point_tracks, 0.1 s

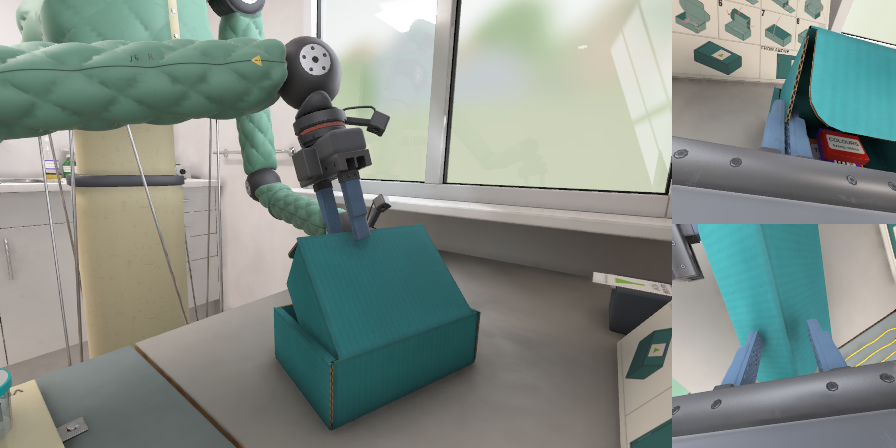R 15 10 431, 25 97 5, 51 -8 -86, 50. L 130 77 514, 51 29 -81, -85 8 -51, 2. Base. Camera 1004, 2 -99 -17
0: (323.8, 141.4, 0.425)
1: (333.1, 231.9, 0.461)
2: (361.7, 228.4, 0.401)
10: (371.6, 245.9, 0.611)
11: (412.3, 273.1, 0.508)
12: (422.5, 270.9, 0.519)
base: (0.000, 0.000, 0.000)

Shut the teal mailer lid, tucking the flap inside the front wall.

0: (324.0, 154.8, 0.426)
1: (336.4, 244.8, 0.456)
2: (363.3, 240.8, 0.400)
10: (371.7, 244.9, 0.611)
11: (412.3, 272.3, 0.508)
12: (421.6, 270.5, 0.519)
